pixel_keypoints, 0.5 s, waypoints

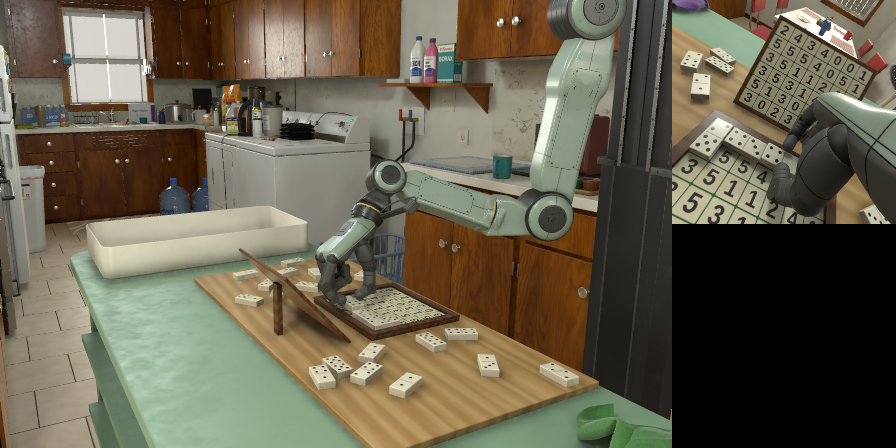R 27 152 1174, 10 99 6, -87 12 -48, 10, tips 22 35 129, 24 75 131, 8 53 76, -14 51 68. Camera 446, 0 -98 -22

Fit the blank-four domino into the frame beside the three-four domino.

R505530499516621497508623502t500502499i501496499m500500500r500501499
